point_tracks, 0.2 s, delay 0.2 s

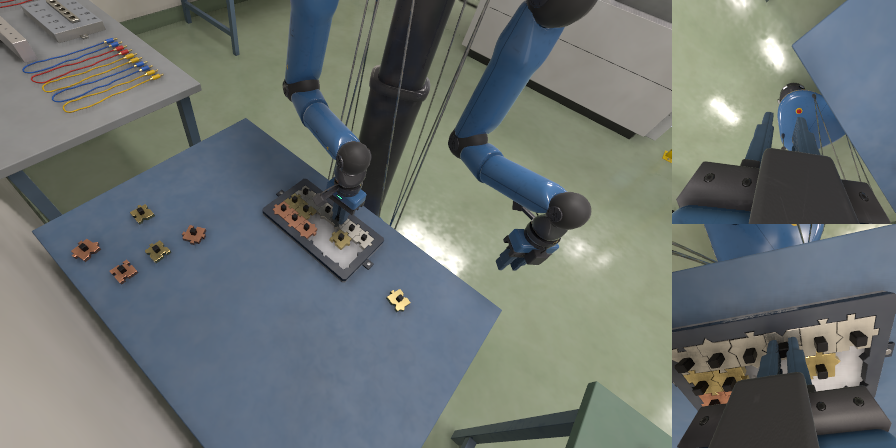R 12 -21 943, -13 57 81, 75 59 -29, 13. L 435 100 859, -12 57 81, -99 -4 -12, 28. Base. Camera 791, 12 -57 -81
0: (345.8, 187.3, 0.845)
1: (334.8, 212.1, 0.948)
2: (343.6, 219.0, 0.938)
10: (535.7, 237.3, 0.762)
11: (498.3, 262.3, 0.856)
12: (515.8, 262.8, 0.862)
base: (0.000, 0.000, 0.000)

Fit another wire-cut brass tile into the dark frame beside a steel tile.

0: (345.9, 187.4, 0.845)
1: (332.8, 210.5, 0.950)
2: (345.8, 220.5, 0.936)
10: (535.8, 237.4, 0.762)
11: (498.3, 262.3, 0.856)
12: (515.8, 262.8, 0.862)
